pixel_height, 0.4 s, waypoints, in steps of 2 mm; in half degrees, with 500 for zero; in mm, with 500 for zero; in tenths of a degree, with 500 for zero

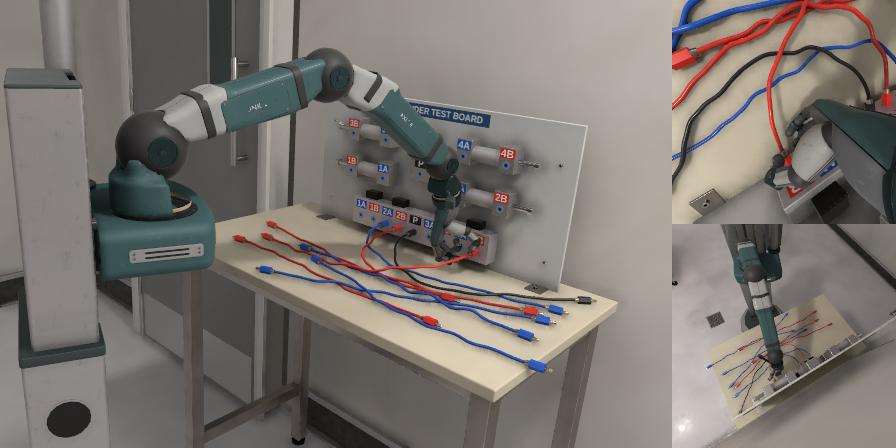R 330 501 1352, 74 66 -11, -57 71 41, 21, tips 17 22 106, 17 72 107, 6 43 75. Base. Camera 1396, 2 31 95, 100 -5 0

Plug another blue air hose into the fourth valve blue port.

R440240469507513500499t500500500i500500500m500500500 B500500500
